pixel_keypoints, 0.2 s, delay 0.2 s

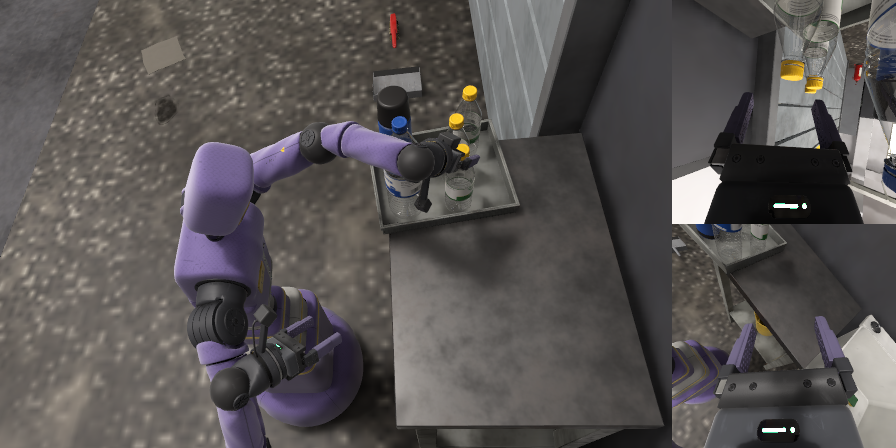R -27 186 864, 76 -38 53, 63 22 -75, 68. L 241 -145 994, 59 -23 78, -76 -50 42, 68. Camera 1085, -17 -48 -86

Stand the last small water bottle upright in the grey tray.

R426714500 L570444450588417453622457447
